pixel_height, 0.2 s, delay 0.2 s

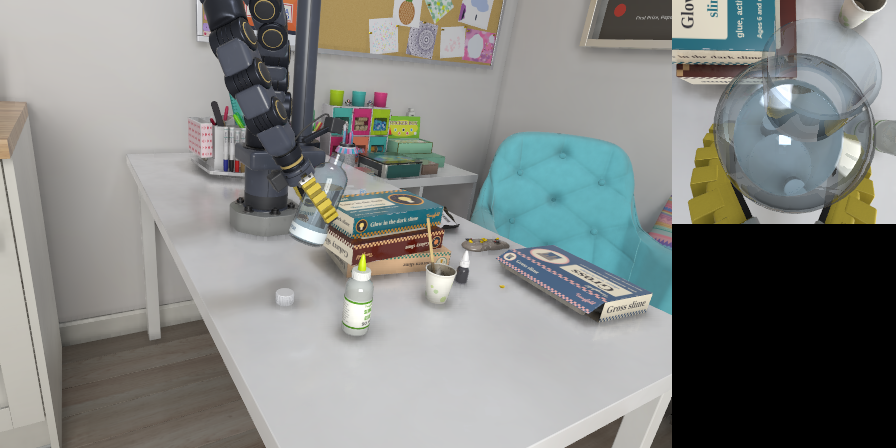R -8 236 712, 50 84 22, 45 -4 -89, 58. Camera 385, 3 35 94, 100 -9 0

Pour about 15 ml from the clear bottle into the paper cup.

R349201169494471519473
